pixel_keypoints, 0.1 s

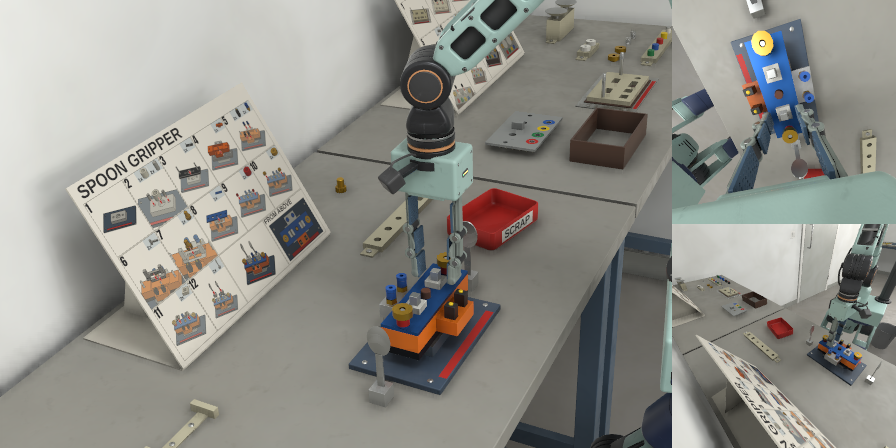R 142 56 1340, 8 87 48, -87 -18 47, 42. Base. Camera 814, -8 -87 -48

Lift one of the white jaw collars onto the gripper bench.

R595455503618573503579559503 B500500500
